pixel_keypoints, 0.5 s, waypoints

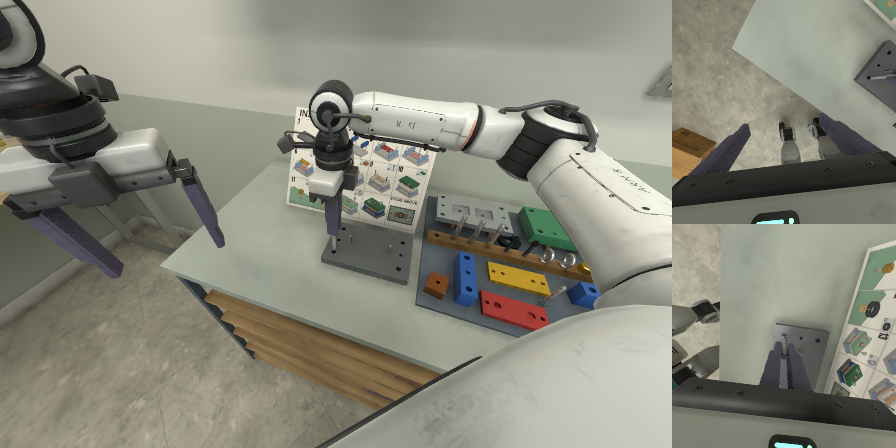R -4 7 520, 1 71 70, 31 -67 67, 11. L -250 41 334, 0 71 70, 92 -28 28, 128. Base. Camera 487, 0 -71 -70

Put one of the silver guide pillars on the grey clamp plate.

R497453537495517539498508524 L277439500
